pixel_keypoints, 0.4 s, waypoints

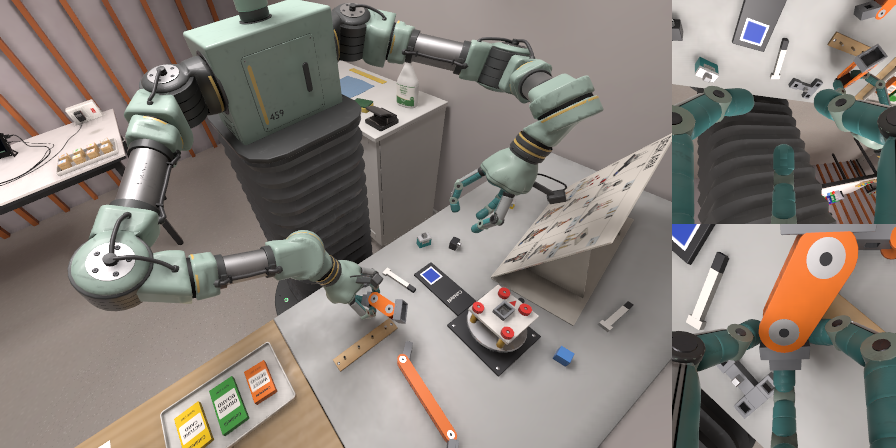R 76 176 707, 58 51 63, -60 79 -8, 31, tips 0 -24 146, 21 13 146, -19 12 145. L 281 -17 625, -31 69 65, -3 68 -73, 51, tips 0 33 146, 29 -17 146, -29 -17 147. Base. Camera 725, -14 -68 -72

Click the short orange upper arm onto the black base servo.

R520598472562604459559628448t500520491i475485485m524486486 L673506462628585447614545441t500500500i500500500m500500500 B500500500
